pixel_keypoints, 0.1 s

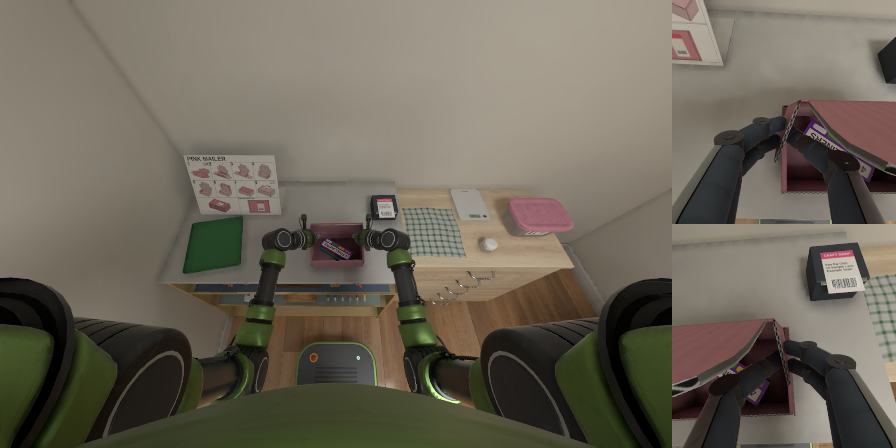R 112 42 927, -1 -7 100, 100 -3 1, 0, tips 0 -7 144, 12 7 146, -12 9 146. L -111 41 926, 1 -7 100, 100 5 -1, 0, tips 0 8 145, 12 -5 146, -12 -10 147. Base. Head 0 57. Camera 1824, 0 -54 -84

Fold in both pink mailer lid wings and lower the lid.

R526520499521514499526514498t500514493i500489495m500484492 L472520500477514500472514499t500485492i500510495m500518492 B500500500 E501500
